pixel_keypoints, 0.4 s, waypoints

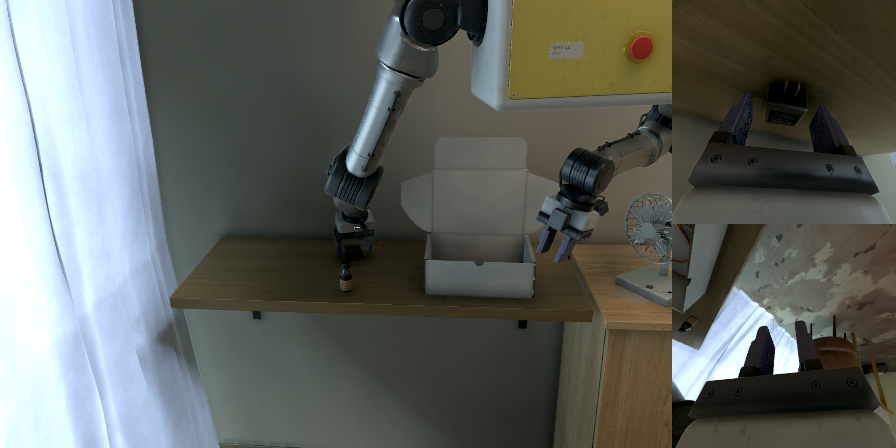R 431 54 1289, -25 89 39, 68 45 -58, 28. L 47 62 1742, -2 80 60, -98 11 -17, 71. Base. Camera 683, -4 -94 -34

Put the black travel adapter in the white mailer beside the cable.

R738458500 L518482502507537504526534500 B500500500
